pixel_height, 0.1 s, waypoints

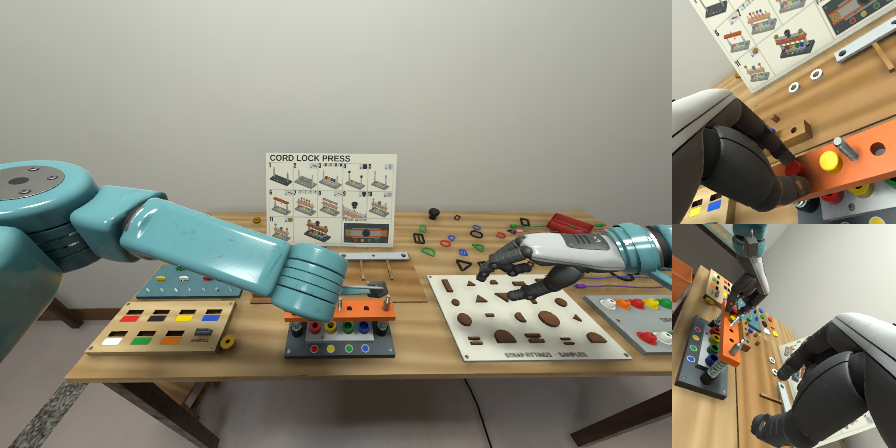R 270 296 243, -35 93 15, -85 -38 37, 26, tips 15 19 124, 15 75 125, 6 44 74. L -46 382 266, 1 100 2, 35 1 -94, 5, tips 15 -32 125, 15 -61 126, 7 -44 63. Base. Head 0 35. Camera 497, 0 58 81, 100 0 0

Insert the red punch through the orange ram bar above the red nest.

R499284202500501500500t500499500i500500500m500500499 L311303116499500500505t500504499i500496499m500500500 B500500500 E500501
